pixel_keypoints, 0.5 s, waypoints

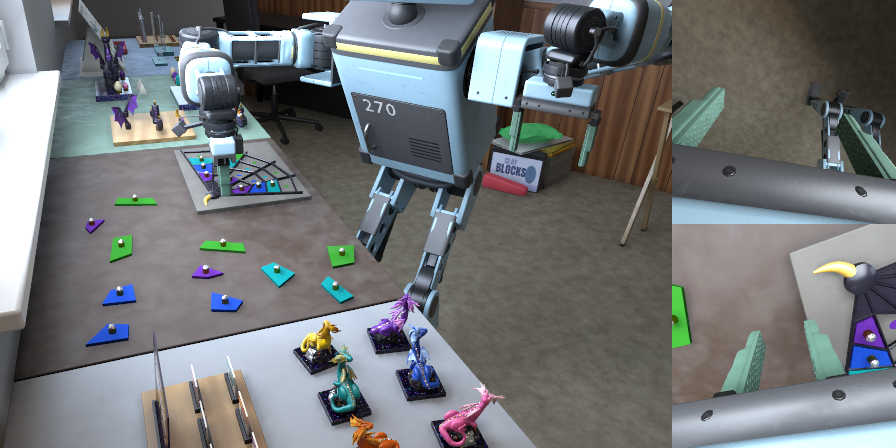R -247 -84 1250, -2 88 47, -28 -46 84, 40. L 375 -129 999, -3 89 46, -84 -27 48, 110. Base. Camera 1388, 3 -89 -46

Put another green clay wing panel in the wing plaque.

R382408395386502396387482402 L724290500673379500747403500
